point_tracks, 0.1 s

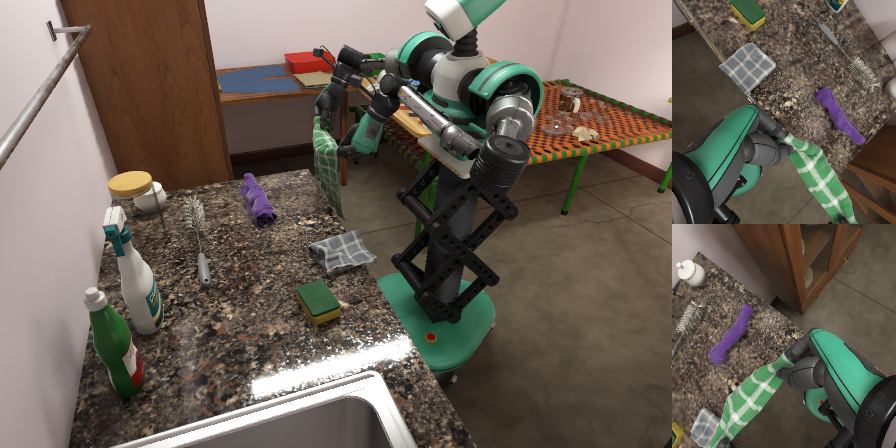R -45 -299 1308, -9 95 -30, -57 19 80, 0, tips 13 43 124, 21 49 125, 3 49 126, -13 47 122, -27 49 109. L 13 -202 1169, -56 19 80, 10 -95 29, 0, tips 15 -41 125, 22 -51 126, 6 -46 125, -13 -47 121, -28 -49 110. Base. Camera 826, -1 -82 -57
0: (324.0, 90.8, 1.344)
1: (321.8, 123.5, 1.300)
2: (318.3, 126.0, 1.316)
3: (0.013, 0.043, 0.124)
4: (0.021, 0.049, 0.125)
5: (0.003, 0.049, 0.126)
6: (-0.013, 0.047, 0.122)
7: (-0.027, 0.049, 0.109)
10: (367.3, 132.7, 1.072)
11: (340.1, 145.2, 1.172)
12: (339.4, 151.9, 1.166)
13: (0.015, -0.041, 0.125)
14: (0.022, -0.051, 0.126)
15: (0.006, -0.046, 0.125)
16: (-0.013, -0.047, 0.121)
17: (-0.028, -0.049, 0.110)
base: (0.000, 0.000, 0.000)

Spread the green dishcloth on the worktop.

0: (317.1, 91.9, 1.339)
1: (314.7, 124.8, 1.295)
2: (311.3, 127.3, 1.311)
3: (0.021, 0.081, 0.102)
4: (0.019, 0.026, 0.113)
5: (0.005, 0.036, 0.119)
6: (-0.013, 0.048, 0.122)
7: (-0.027, 0.050, 0.109)
10: (358.7, 134.5, 1.067)
11: (332.3, 147.2, 1.166)
12: (331.6, 153.9, 1.160)
13: (0.021, -0.081, 0.102)
14: (0.018, -0.026, 0.114)
15: (0.005, -0.037, 0.119)
16: (-0.013, -0.047, 0.122)
17: (-0.028, -0.049, 0.109)
